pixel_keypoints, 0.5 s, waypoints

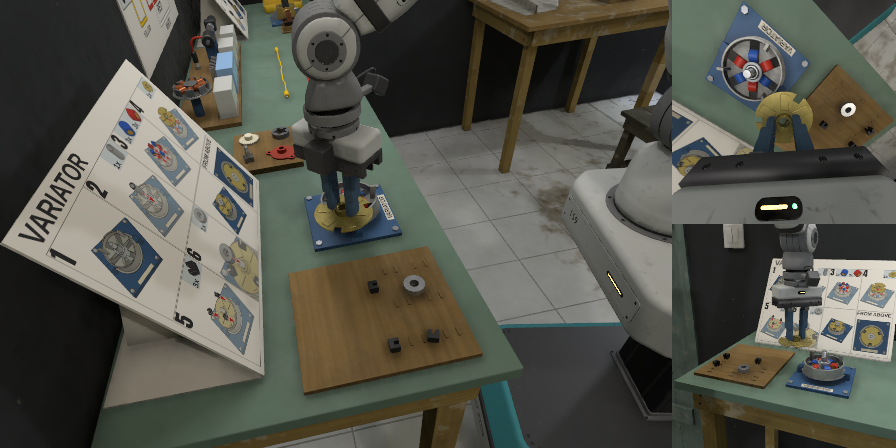R 10 -30 588, 10 75 65, 80 33 -50, 23. Camera 451, -9 -75 -66

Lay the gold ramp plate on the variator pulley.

R502317613504421589514426609
